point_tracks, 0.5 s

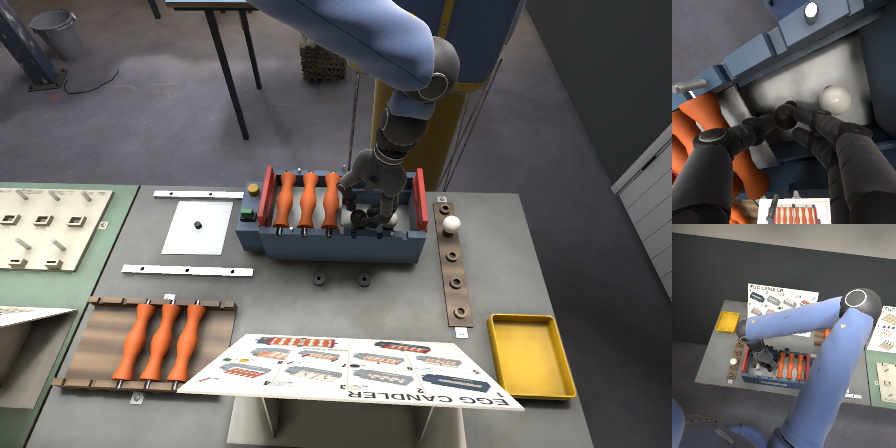R 57 -32 825, -22 52 82, 84 53 -11, 23, tips 0 -23 176, 15 21 178, -15 22 178. Base. Camera 1570, -2 -56 -83
0: (376.6, 175.6, 0.726)
1: (352.2, 204.1, 0.828)
2: (368.2, 213.9, 0.823)
3: (0.000, -0.023, 0.176)
4: (0.015, 0.021, 0.178)
5: (-0.015, 0.022, 0.178)
base: (0.000, 0.000, 0.000)

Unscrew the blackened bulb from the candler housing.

0: (365.5, 176.6, 0.729)
1: (355.1, 202.6, 0.841)
2: (361.0, 217.6, 0.821)
base: (0.000, 0.000, 0.001)
